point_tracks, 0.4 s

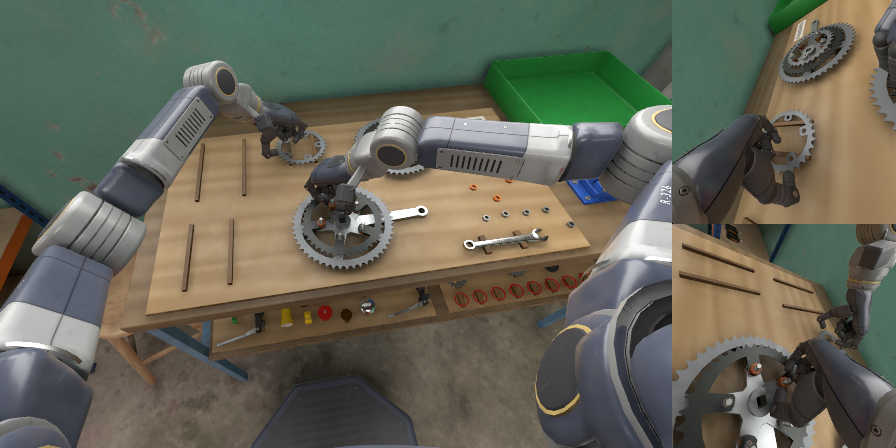R -10 -37 639, 3 59 81, -85 -41 33, 14, tips 18 26 107, 17 67 108, 7 44 71, -10 39 63, -22 40 56. L -119 -177 733, 0 56 83, -73 57 -39, 29, tips 16 -16 107, 16 -77 107, 6 -44 74, -9 -40 66, -21 -39 59. Base. Camera 541, 0 -56 -83
0: (327.5, 162.0, 0.543)
1: (337.4, 208.6, 0.634)
2: (323.4, 202.1, 0.645)
3: (0.018, 0.026, 0.107)
4: (0.017, 0.067, 0.108)
5: (0.007, 0.044, 0.071)
6: (-0.010, 0.039, 0.063)
7: (-0.022, 0.040, 0.056)
10: (277.2, 104.4, 0.633)
11: (276.8, 153.7, 0.723)
12: (293.0, 143.9, 0.742)
13: (0.016, -0.016, 0.107)
14: (0.016, -0.077, 0.107)
15: (0.006, -0.044, 0.074)
16: (-0.009, -0.040, 0.066)
17: (-0.021, -0.039, 0.059)
base: (0.000, 0.000, 0.000)

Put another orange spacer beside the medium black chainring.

0: (327.0, 160.5, 0.540)
1: (337.1, 207.6, 0.631)
2: (323.0, 201.0, 0.642)
3: (0.018, 0.026, 0.106)
4: (0.017, 0.068, 0.108)
5: (0.007, 0.044, 0.074)
6: (-0.010, 0.040, 0.066)
7: (-0.022, 0.040, 0.059)
10: (277.1, 104.4, 0.633)
11: (276.8, 153.7, 0.723)
12: (292.9, 143.9, 0.742)
13: (0.015, -0.017, 0.107)
14: (0.016, -0.077, 0.108)
15: (0.006, -0.044, 0.073)
16: (-0.010, -0.040, 0.065)
17: (-0.022, -0.040, 0.059)
